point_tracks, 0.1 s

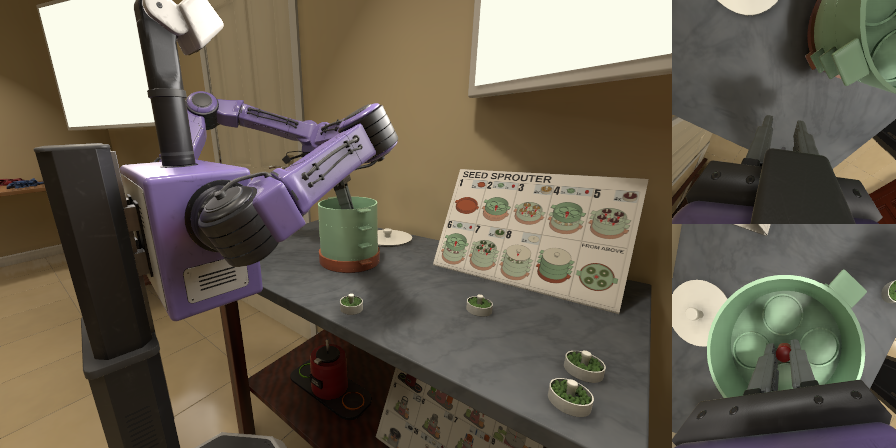R 34 -48 974, 29 94 20, -24 28 -93, 21. L -76 -92 1131, 4 96 28, -34 28 -90, 32. Base. Camera 396, -4 -96 -28
0: (334.7, 167.9, 0.950)
1: (347.8, 205.4, 0.993)
2: (345.0, 208.6, 0.955)
10: (310.8, 161.4, 1.097)
11: (309.8, 198.1, 1.108)
12: (315.9, 195.0, 1.154)
base: (0.000, 0.000, 0.000)

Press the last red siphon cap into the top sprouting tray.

0: (335.1, 170.4, 0.952)
1: (347.5, 208.5, 0.986)
2: (346.1, 210.0, 0.967)
10: (310.9, 161.4, 1.097)
11: (309.9, 198.0, 1.107)
12: (316.0, 195.0, 1.154)
